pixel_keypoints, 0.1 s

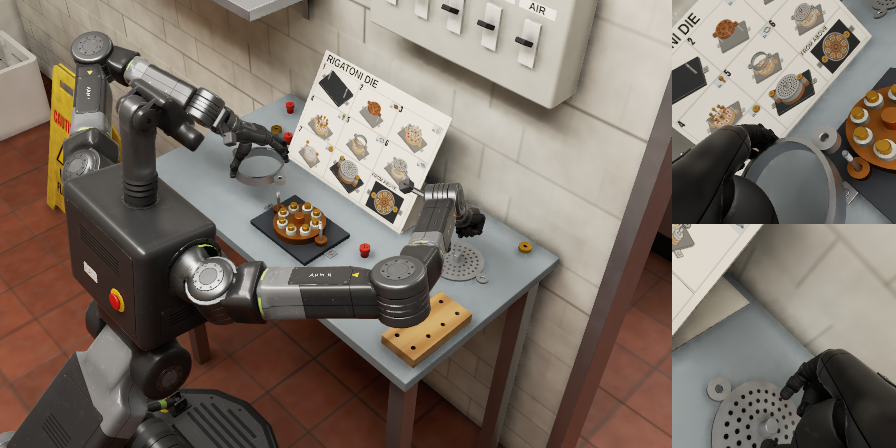R 266 36 1724, 0 74 67, 61 -53 59, 27, tips 15 18 124, 15 76 126, 6 44 74, -10 40 66, -21 39 60. L -184 -138 1853, 3 73 68, -90 31 -30, 96, tips 14 20 119, 22 -114 119, 4 -115 121, -12 -113 118, -27 -103 103. Base. Camera 1245, 0 -74 -67

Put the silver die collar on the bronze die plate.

R626469501614538500626519503t500499500m500500499r500500499l500500500 L428363486411434487455413487t498462506i499524506m500516502r501508502l499497498 B500500500
